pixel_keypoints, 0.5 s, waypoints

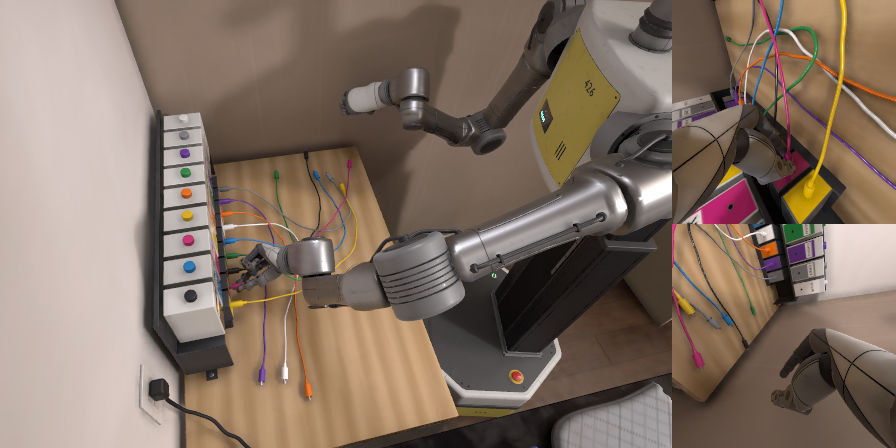R 49 -319 1236, -17 -8 98, -98 14 -16, 11, tips 15 31 134, 16 70 136, 7 47 80, -11 44 71. L -220 140 1022, -79 59 16, 23 53 -82, 0, tips 17 -39 135, 17 -62 136, 7 -49 68, -11 -47 60. Base. Camera 966, 4 -61 -79

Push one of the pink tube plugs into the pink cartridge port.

R526319500t500500500i500500500m500500500r500500500 L442544498403591501403586495t505464483i507536480m500500500r500500500 B500500500
